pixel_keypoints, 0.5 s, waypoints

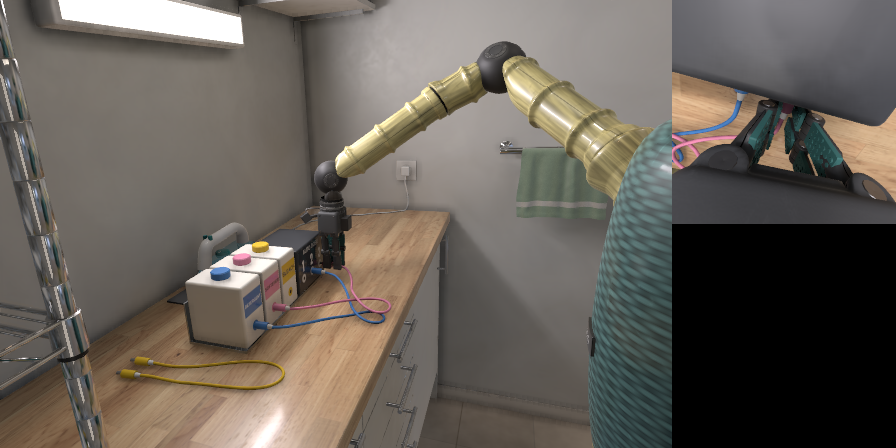R -5 101 1212, 3 95 30, 35 -29 89, 14. Base. Camera 502, -5 -96 -29

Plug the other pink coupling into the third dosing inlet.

R491491504491555510493551500 B500500500
